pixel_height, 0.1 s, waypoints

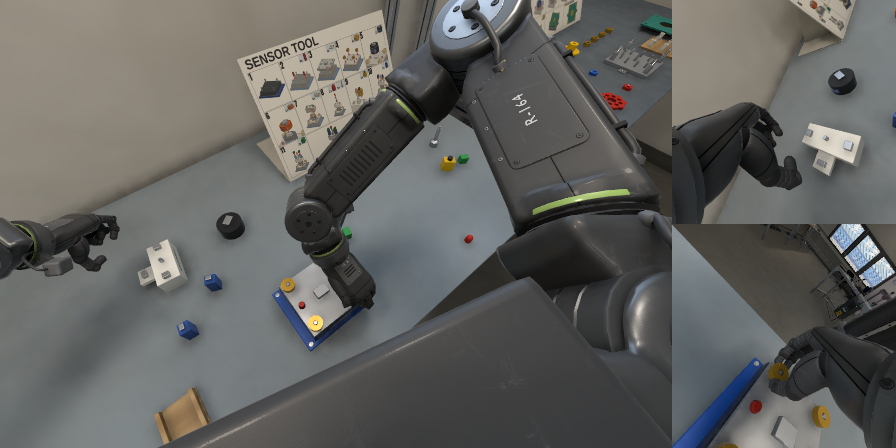R 37 519 181, 0 100 1, 71 1 -70, 19, tips 13 23 104, 20 54 105, 5 56 106, -8 33 53, -17 33 48. L -406 452 234, 0 100 0, -1 0 -100, 20, tips 14 -17 90, 14 -62 92, 5 -36 62, -8 -34 55, -18 -32 50. Base. Head -23 57. Camera 584, 0 84 54, 100 0 0

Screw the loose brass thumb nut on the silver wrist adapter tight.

R354290064499549501486t502518495i498490497m500490496r500500499l500500499 L109249131500500500501t500501501i501500500m500500500r500500500l501500499 B500501500
